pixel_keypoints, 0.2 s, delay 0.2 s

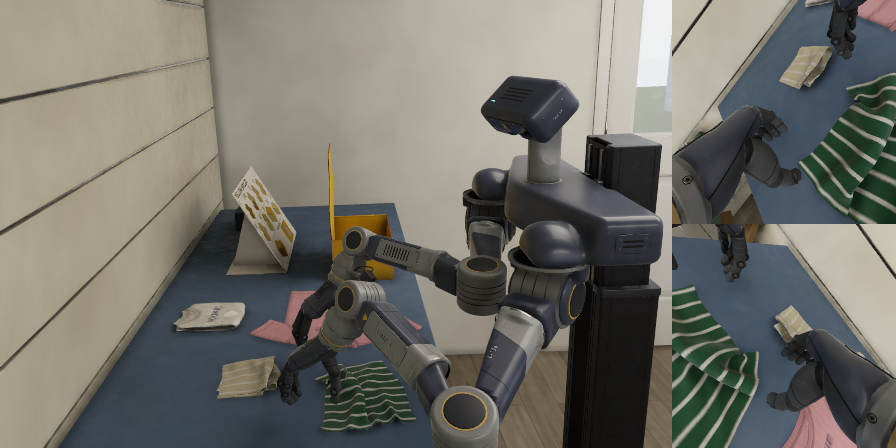R -27 263 1431, 9 95 30, -94 18 -28, 62, tips 15 9 125, 21 85 125, 4 86 126, -13 86 122, -28 88 109. L -40 324 1231, 9 96 27, 93 2 -37, 62, tips 15 -8 124, 21 -86 126, 4 -86 126, -13 -86 122, -27 -88 109. Base. Camera 728, -4 -96 -29

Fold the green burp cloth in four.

R491595496511666495476676494t500500500i500501501m500501500r500500500l500499501 L483657497507748499465738499t500500500i500500500m500500500r500500500l500500500 B500500500
